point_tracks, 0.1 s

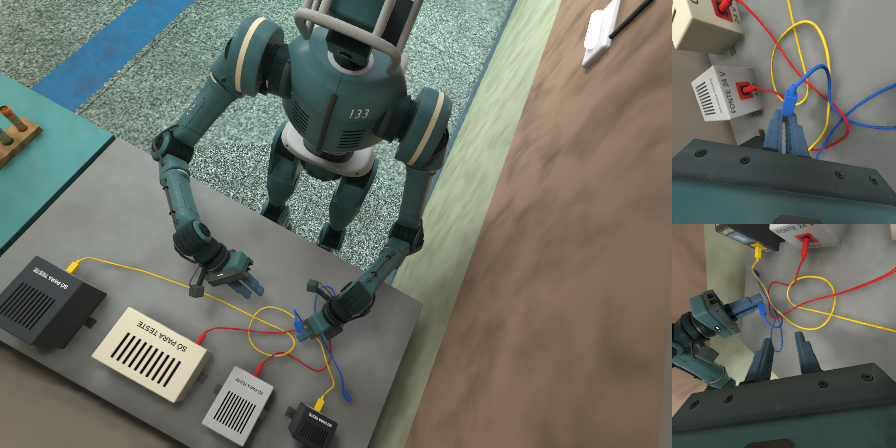R -205 167 912, 50 65 57, -86 27 44, 31. L -83 286 951, -61 57 54, 58 -14 80, 7. Base. Camera 1091, 18 -37 -91
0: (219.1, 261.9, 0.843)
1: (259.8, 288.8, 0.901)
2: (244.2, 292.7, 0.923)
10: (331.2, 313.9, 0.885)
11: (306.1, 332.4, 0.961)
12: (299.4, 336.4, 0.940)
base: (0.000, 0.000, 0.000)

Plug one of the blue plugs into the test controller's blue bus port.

0: (230.1, 269.6, 0.856)
1: (271.8, 293.4, 0.912)
2: (256.9, 297.5, 0.936)
10: (323.4, 305.0, 0.896)
11: (293.9, 323.8, 0.962)
12: (289.0, 326.3, 0.944)
